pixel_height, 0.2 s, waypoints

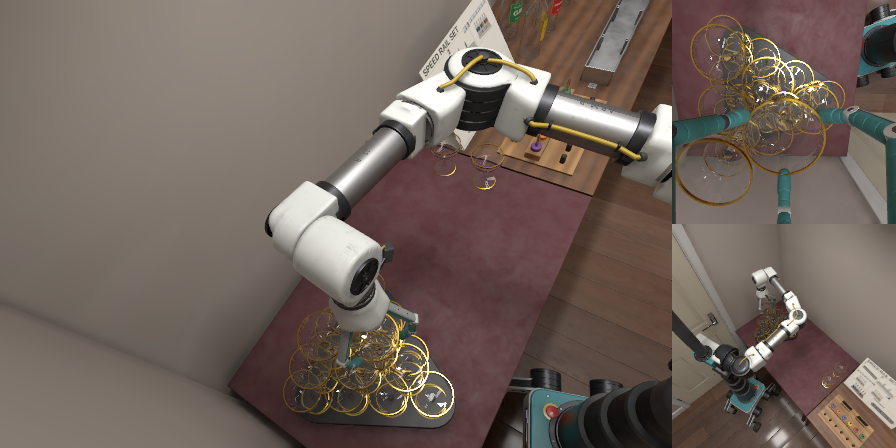R -81 703 212, 0 100 0, 46 0 -89, 81, tips 0 -47 199, 40 24 199, -41 24 199. Base. Camera 1069, -17 83 53, 98 20 0

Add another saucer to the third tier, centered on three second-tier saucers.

R372334365500500500487t500501500i498499500m502499500 B500500500
